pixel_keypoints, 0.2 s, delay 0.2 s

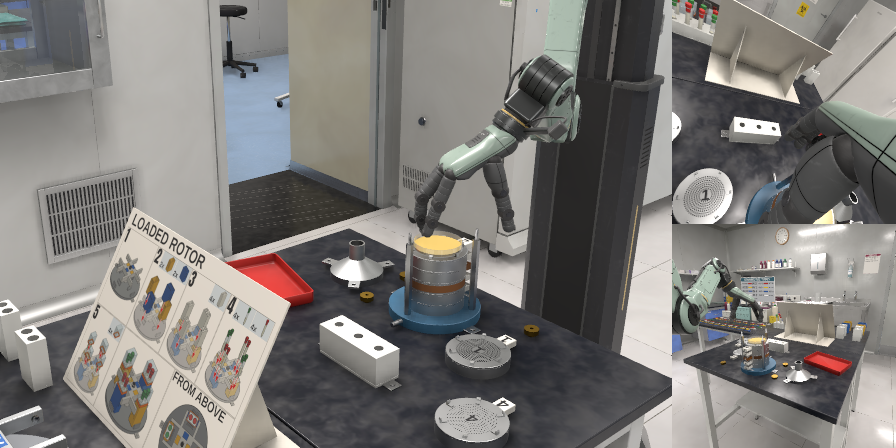R 218 2 1384, 0 95 32, -99 4 -11, 115, tips 20 -13 147, 27 126 149, 5 126 150, -16 127 145. Base. Camera 749, 0 -92 -38

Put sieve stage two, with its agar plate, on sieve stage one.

R608383566642479565568484566t500501501i500500500m500500500r500500500 B500500500
